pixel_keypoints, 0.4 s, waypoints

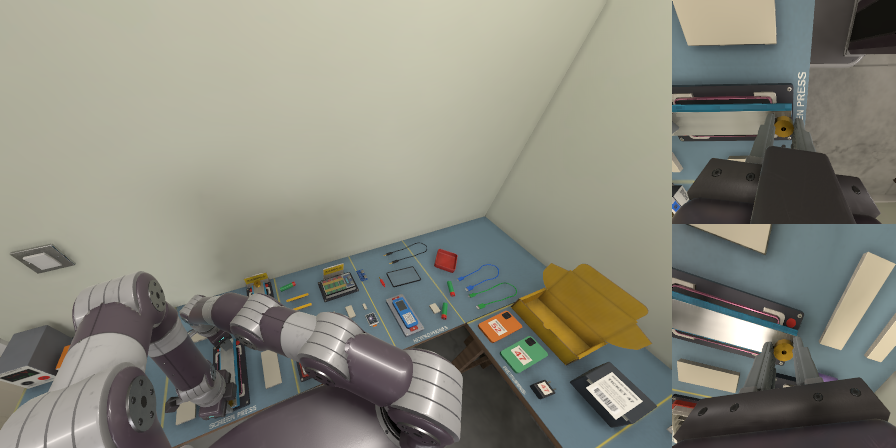R -367 390 804, 1 72 70, -76 -45 48, 27. L -306 503 688, 0 73 69, 15 68 -72, 27. Base. Camera 889, 0 -72 -69

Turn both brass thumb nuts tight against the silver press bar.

R376651501393684496384665505 L377748499389784493393744507 B500500500
